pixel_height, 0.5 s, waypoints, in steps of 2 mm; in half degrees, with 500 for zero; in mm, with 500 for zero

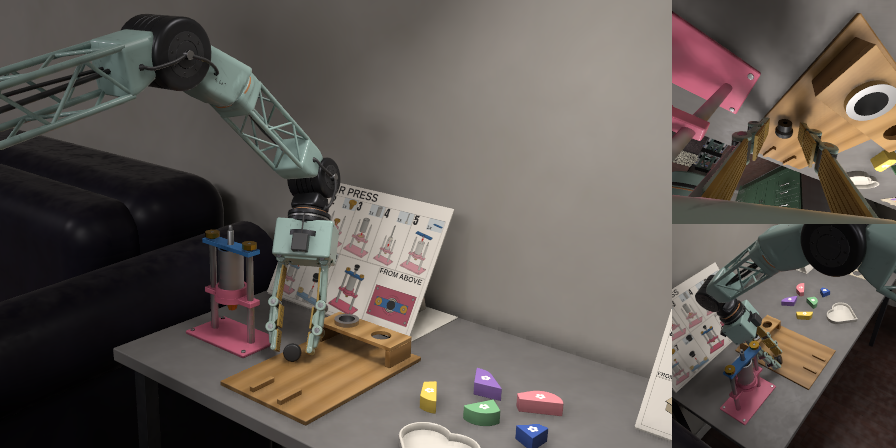R -74 713 1541, -10 85 -53, 98 0 -19, 58. Camera 1539, 0 29 96, 100 -1 0

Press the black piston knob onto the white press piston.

R291321435558500489500
